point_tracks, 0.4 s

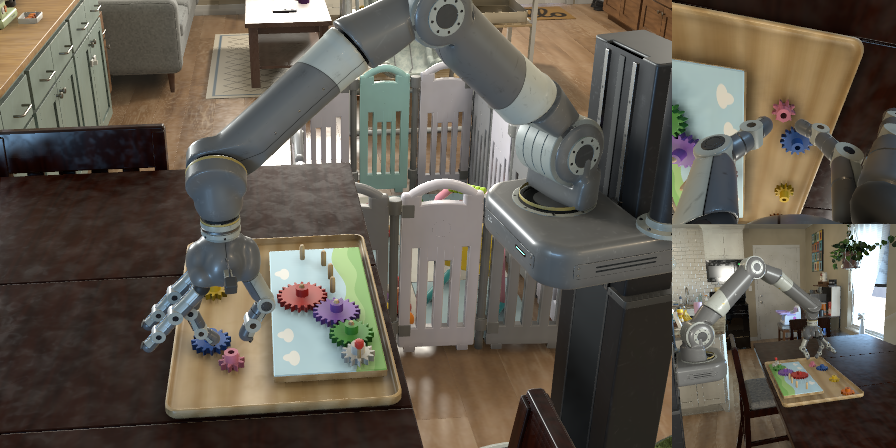R -171 171 1378, 1 89 45, -98 9 -16, 30, tips 0 -28 176, 30 125 157, 0 25 178, -30 125 157. Base. Camera 845, -1 -89 -45
0: (222.8, 264.5, 1.324)
1: (243.6, 328.3, 1.382)
2: (212.5, 331.8, 1.374)
3: (0.000, -0.028, 0.176)
4: (0.030, 0.125, 0.157)
5: (0.000, 0.025, 0.178)
6: (-0.030, 0.125, 0.157)
base: (0.000, 0.000, 0.000)

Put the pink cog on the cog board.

0: (224.2, 277.7, 1.334)
1: (244.8, 340.4, 1.392)
2: (213.8, 344.0, 1.384)
3: (0.000, -0.027, 0.176)
4: (0.030, 0.124, 0.157)
